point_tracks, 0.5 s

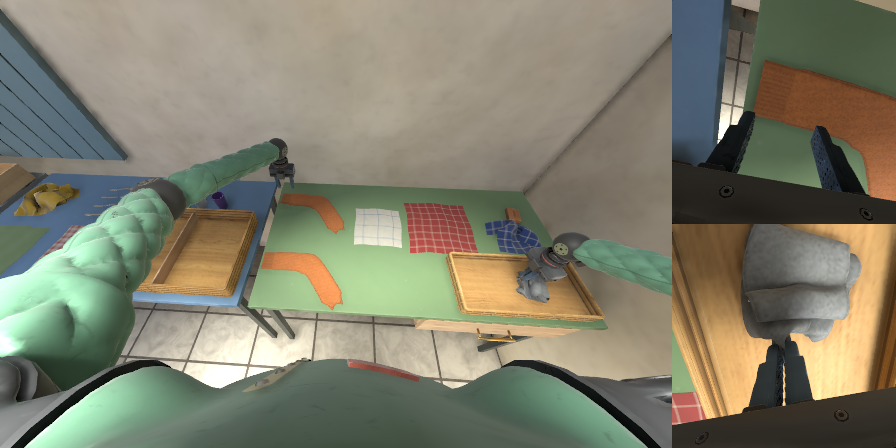R 718 196 847, 0 61 79, 9 79 -61, 5. L -249 -191 1114, 0 61 79, 100 4 -3, 56. Base. Head 0 52. Camera 1668, 0 -61 -79
0: (549.2, 259.5, 0.752)
1: (523.1, 271.9, 0.854)
2: (527.1, 278.0, 0.839)
10: (280.2, 164.9, 1.019)
11: (292.4, 184.8, 1.113)
12: (277.4, 184.3, 1.115)
base: (0.000, 0.000, 0.000)
head: (0.000, 0.907)

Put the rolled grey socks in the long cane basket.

0: (559.8, 260.3, 0.747)
1: (532.5, 272.3, 0.850)
2: (536.6, 278.8, 0.834)
10: (280.2, 164.9, 1.019)
11: (292.4, 184.8, 1.113)
12: (277.3, 184.3, 1.115)
